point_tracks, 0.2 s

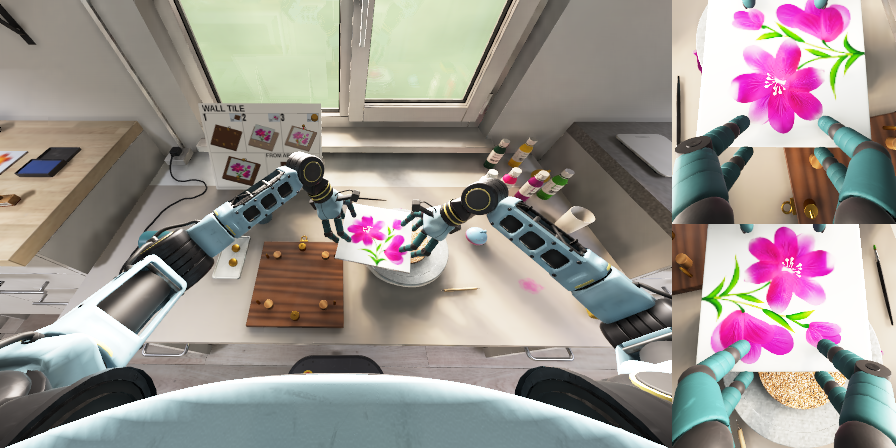R 205 39 629, -43 43 79, 22 -80 56, 69, tips 19 -43 131, 19 42 131, -19 43 130, -19 -43 131. L 26 7 652, 43 59 68, -22 80 -56, 70, tips 19 43 131, 19 -43 131, -19 -43 131, -19 43 131. Base. Head 0 55. Camera 653, 0 -57 -82
0: (443.0, 217.6, 0.534)
1: (407.6, 250.8, 0.604)
2: (408.7, 224.3, 0.654)
3: (0.019, -0.043, 0.131)
4: (0.019, 0.042, 0.131)
5: (-0.019, 0.043, 0.130)
6: (-0.019, -0.043, 0.131)
10: (324.9, 197.7, 0.570)
11: (340.9, 238.3, 0.627)
12: (347.0, 213.3, 0.677)
13: (0.019, 0.043, 0.131)
14: (0.019, -0.043, 0.131)
15: (-0.019, -0.043, 0.131)
16: (-0.019, 0.043, 0.131)
base: (0.000, 0.000, 0.000)
head: (-0.001, 0.960)

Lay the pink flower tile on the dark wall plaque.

0: (439.7, 217.7, 0.535)
1: (403.9, 250.4, 0.604)
2: (405.4, 223.8, 0.654)
4: (0.019, 0.043, 0.131)
5: (-0.019, 0.043, 0.131)
6: (-0.019, -0.045, 0.132)
10: (327.7, 198.8, 0.569)
11: (344.5, 239.2, 0.624)
12: (350.2, 214.0, 0.675)
14: (0.019, -0.043, 0.130)
15: (-0.019, -0.044, 0.132)
base: (-0.005, 0.055, -0.002)
head: (0.001, 0.959)
